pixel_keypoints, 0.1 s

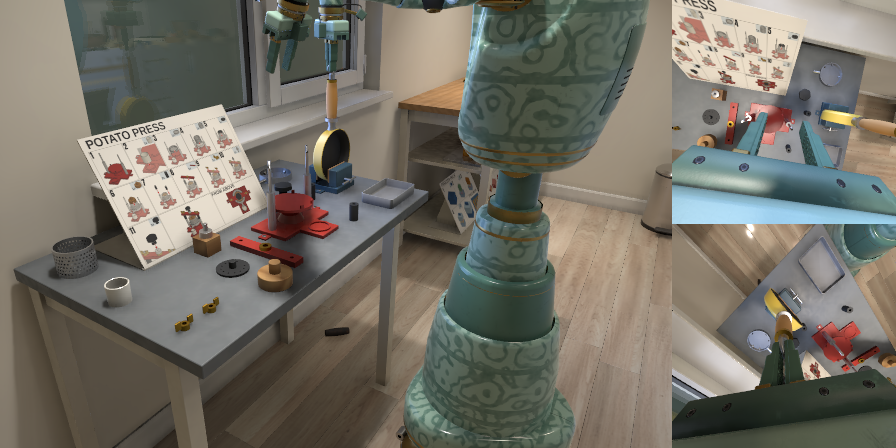R -13 -435 1398, -1 91 43, 48 38 -79, 5. L -134 -371 1186, -28 77 57, 57 -34 74, 46. Base. Camera 1312, 1 -91 -42

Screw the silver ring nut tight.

R495195502495264500495264503 L455185500452260500434264500 B500500500
